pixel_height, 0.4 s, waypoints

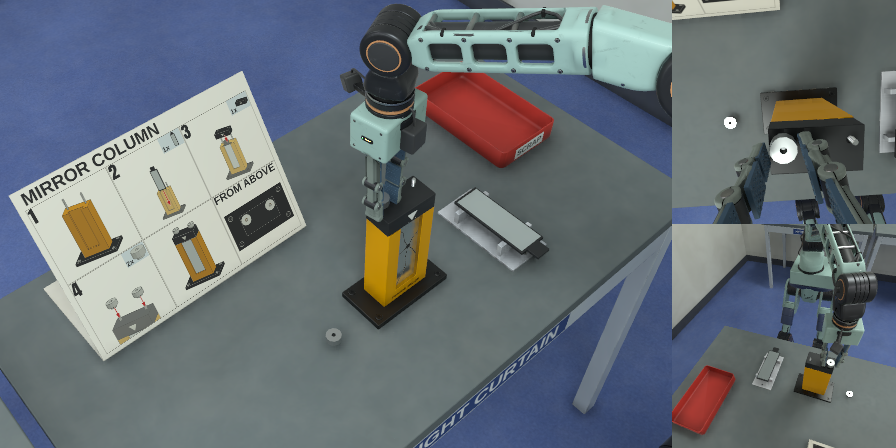R 68 887 826, 0 100 1, 61 -1 79, 33. Base. Camera 1128, 0 75 66, 100 0 0

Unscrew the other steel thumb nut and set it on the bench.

R382198239501603501501 B500500500
